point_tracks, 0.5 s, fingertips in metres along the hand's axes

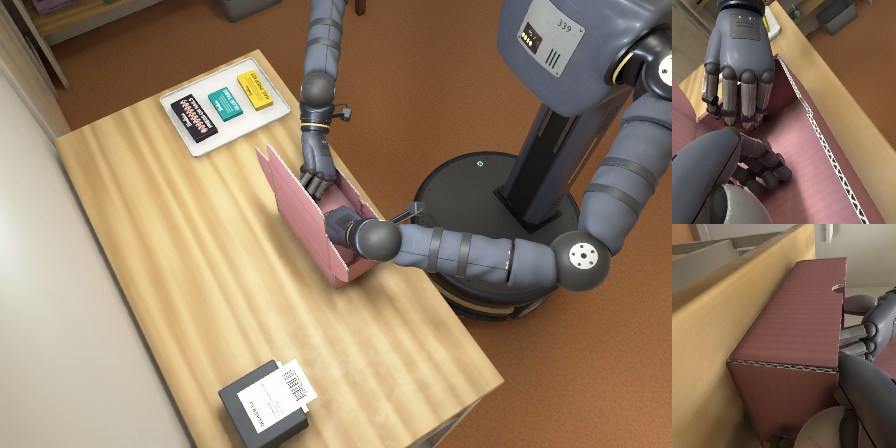R -73 -58 1266, -55 73 41, 57 68 -46, 3, tips 15 35 124, 20 53 125, 6 53 124, -12 54 121, -30 54 109. L 22 34 1214, 0 46 89, 60 72 -36, 49, tips 15 -15 125, 21 -79 125, 4 -80 125, -12 -80 121, -28 -82 109. Base. Camera 1891, -1 -47 -88
0: (331.4, 151.1, 1.217)
1: (297.5, 192.0, 1.271)
2: (303.5, 199.2, 1.261)
3 thumb: (0.015, 0.035, 0.124)
4 index: (0.020, 0.053, 0.125)
5 middle: (0.006, 0.053, 0.124)
6 ring: (-0.012, 0.054, 0.121)
7 little: (-0.030, 0.054, 0.109)
10: (347.5, 211.6, 1.107)
11: (356.5, 252.2, 1.201)
12: (335.9, 227.4, 1.226)
13 thumb: (0.015, -0.015, 0.125)
14 index: (0.021, -0.079, 0.125)
15 middle: (0.004, -0.080, 0.125)
16 ring: (-0.012, -0.080, 0.121)
17 little: (-0.028, -0.082, 0.109)
base: (0.000, 0.000, 0.000)

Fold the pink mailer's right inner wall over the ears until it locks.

0: (331.9, 151.2, 1.221)
1: (298.5, 192.5, 1.274)
2: (303.6, 198.7, 1.265)
3 thumb: (0.021, 0.076, 0.100)
4 index: (0.020, 0.031, 0.114)
5 middle: (0.005, 0.043, 0.119)
6 ring: (-0.012, 0.049, 0.119)
7 little: (-0.030, 0.052, 0.109)
10: (348.5, 210.9, 1.107)
11: (357.6, 251.9, 1.201)
12: (336.4, 226.4, 1.226)
13 thumb: (0.014, -0.013, 0.124)
15 middle: (0.004, -0.079, 0.125)
base: (0.010, 0.000, 0.001)
